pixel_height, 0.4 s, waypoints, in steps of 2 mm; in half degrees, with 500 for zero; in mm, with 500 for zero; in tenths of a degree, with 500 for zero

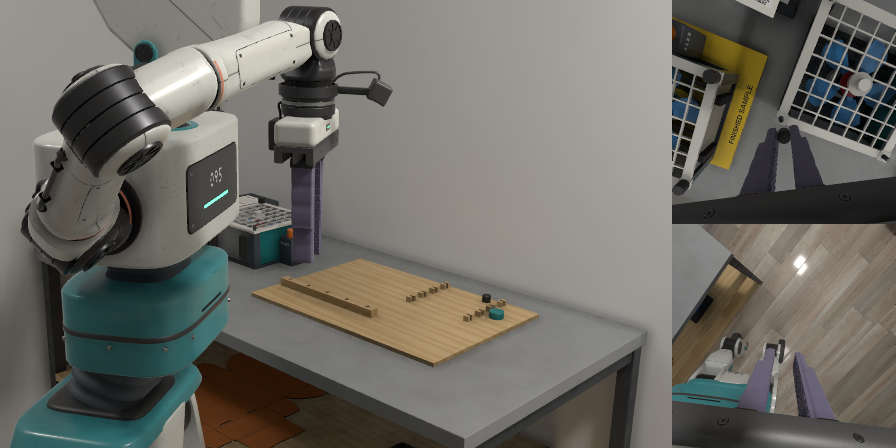R -30 331 1054, 0 100 0, -22 0 -98, 26. L -306 540 2078, 1 100 0, 97 -1 -25, 17. Base. Camera 1521, 0 27 96, 100 -2 0

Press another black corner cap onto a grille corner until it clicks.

R306247594 L202201489501498501483 B500500500
